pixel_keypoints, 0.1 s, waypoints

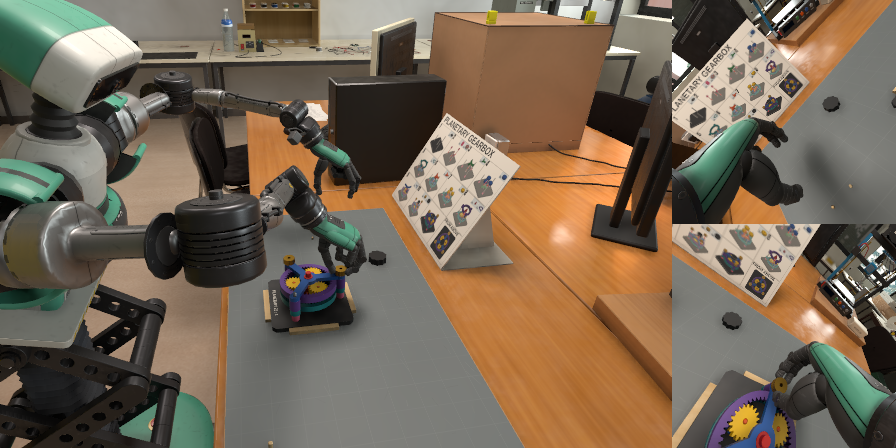R 9 91 967, -2 87 50, 100 -2 8, 17, tips 14 31 124, 23 62 125, 6 62 124, -10 42 56, -22 42 51. L -3 -85 1211, -1 87 49, -99 -6 9, 67, tips 15 -6 124, 24 -88 125, 6 -87 125, -10 -40 66, -21 -39 60. Base. Camera 1377, 2 -87 -49

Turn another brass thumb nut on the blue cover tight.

R505487501501560509507566491t505528489i498487495m499489495r501499501l500500500 L499385500484449500513451501t500500500i500500500m500501500r500500500l500500500 B500500500
